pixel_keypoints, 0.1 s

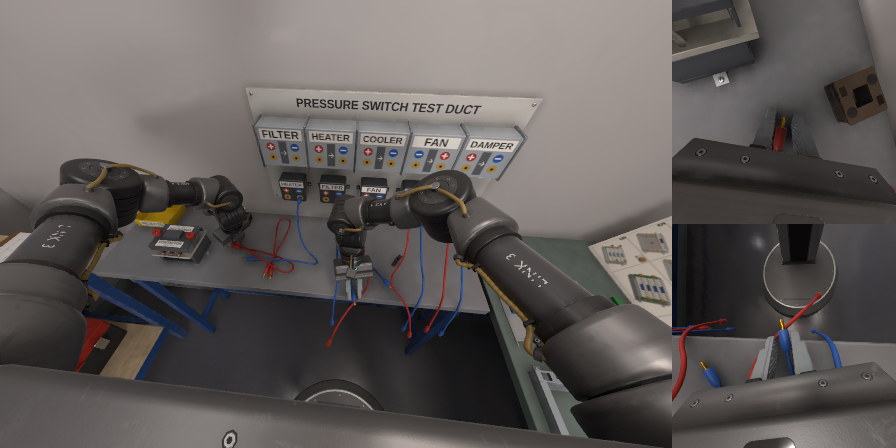R 56 217 695, 6 92 38, -99 10 -9, 21. L -385 56 838, -35 41 85, 58 -61 53, 23. Base. Head 6 49. Camera 1532, 0 -66 -75

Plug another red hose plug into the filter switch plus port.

R515554501525601502509605500 L395502500404512507389529493 B500500500
